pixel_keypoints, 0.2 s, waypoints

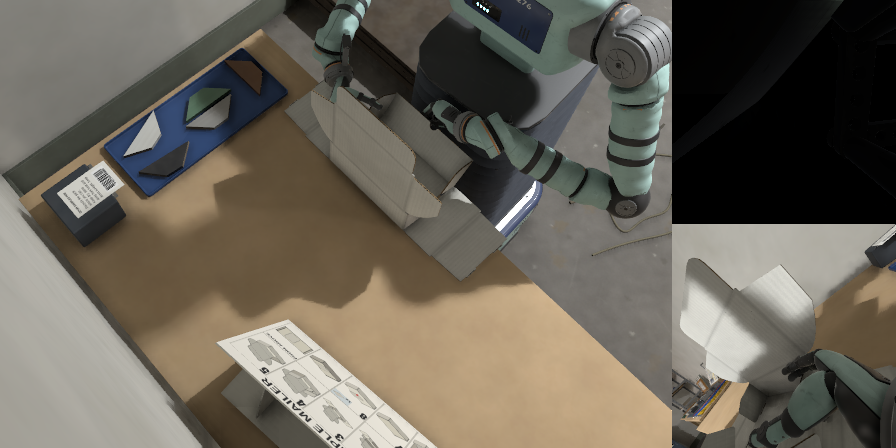R 61 -218 1517, 76 60 -24, -64 75 -16, 73, tips 13 -3 104, 18 82 106, 4 82 105. L 217 -228 1598, -24 16 96, 66 75 4, 0, tips 11 -40 101, 20 -38 104, 2 -41 105. Base. Camera 2194, 1 -40 -92

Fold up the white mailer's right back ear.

R485300504542322503513373504t500500500i500501500m492500500 L611324488594356489587343489t499503501i501497501m500499500 B500500500
